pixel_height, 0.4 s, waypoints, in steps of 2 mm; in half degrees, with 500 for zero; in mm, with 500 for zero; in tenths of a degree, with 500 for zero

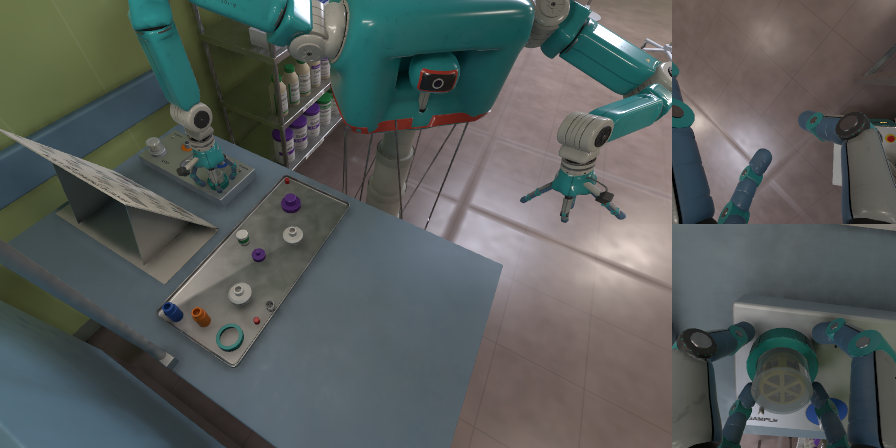R -316 669 640, 1 100 0, -35 1 94, 64, tips 0 -39 124, 38 0 123, 0 38 123, -39 0 123. L 581 585 483, 33 92 -20, -59 4 -81, 36, tips 0 25 124, 96 0 108, 0 -24 123, -96 0 108. Base. Camera 1578, 3 81 59, 100 -3 0

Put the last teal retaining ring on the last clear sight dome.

R208155504499453500504t500499499i503500499m500502500r498500500 L567210497500500500501i499500500m500499500
